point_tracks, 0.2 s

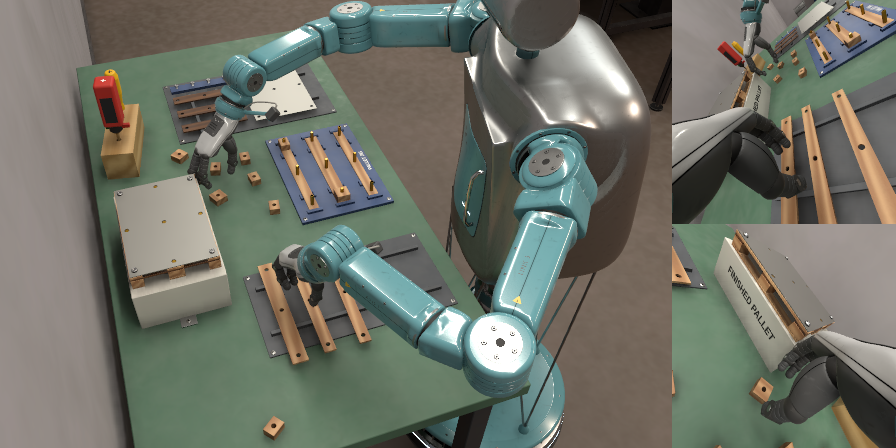R -251 -104 1458, 0 71 71, -73 48 -48, 48, tips 15 15 125, 21 78 125, 4 78 125. L -61 120 1230, 0 71 71, 68 52 -52, 44, tips 15 -17 124, 21 -77 125, 4 -77 125. Base. Camera 1016, 0 -71 -70
0: (210.5, 129.3, 1.373)
1: (230.3, 167.6, 1.474)
2: (204.6, 181.7, 1.441)
3: (0.015, 0.015, 0.125)
4: (0.021, 0.078, 0.125)
5: (0.004, 0.078, 0.125)
10: (299.0, 244.1, 1.145)
11: (313.1, 299.9, 1.213)
12: (289.8, 279.5, 1.247)
13: (0.015, -0.017, 0.124)
14: (0.021, -0.077, 0.125)
15: (0.004, -0.077, 0.125)
base: (0.000, 0.000, 0.000)

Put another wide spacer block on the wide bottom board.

0: (210.4, 129.4, 1.373)
1: (230.3, 167.7, 1.474)
2: (204.5, 181.8, 1.441)
3: (0.015, 0.015, 0.124)
10: (298.8, 244.2, 1.145)
11: (313.0, 300.0, 1.213)
12: (289.6, 279.5, 1.247)
13: (0.016, -0.017, 0.124)
14: (0.021, -0.076, 0.125)
15: (0.004, -0.076, 0.125)
